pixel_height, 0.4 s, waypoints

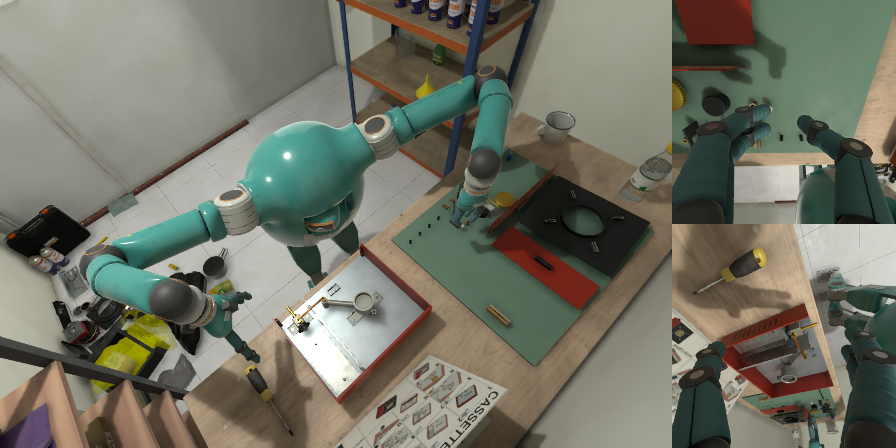R -307 771 239, 25 96 7, -33 1 94, 126, tips 0 -75 145, 12 74 147, -12 74 147. L 256 867 550, -1 100 0, -81 -1 -59, 29, tips 0 24 146, 12 -22 147, -12 -22 147. Base. Camera 972, -11 83 54, 99 13 0

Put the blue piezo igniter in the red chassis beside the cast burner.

R248325201500500500500t500500500i500500500m500500500 L491188095500554500501t500500500i500500500m500500500 B500500500
